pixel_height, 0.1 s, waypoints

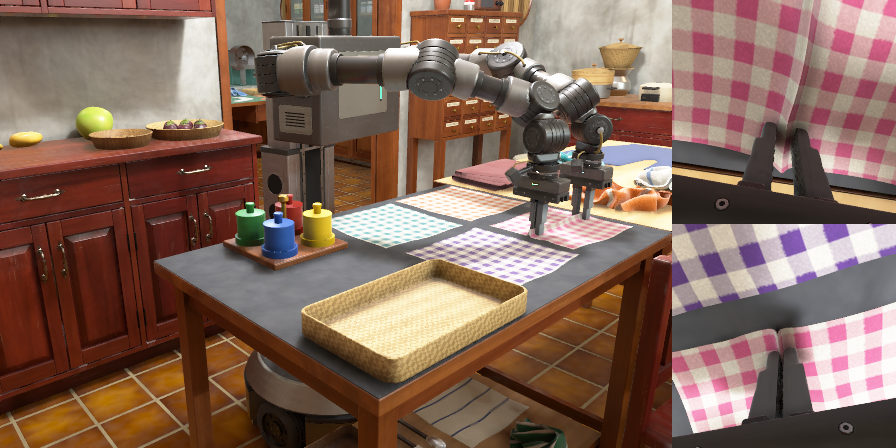R 448 405 1228, 0 100 -1, -62 0 78, 2. L 595 405 1347, 0 100 0, -63 0 78, 16. Base. Camera 418, 0 30 95, 100 1 0

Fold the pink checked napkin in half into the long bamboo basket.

R536229011501499500502 L580213011500500500497 B500500500
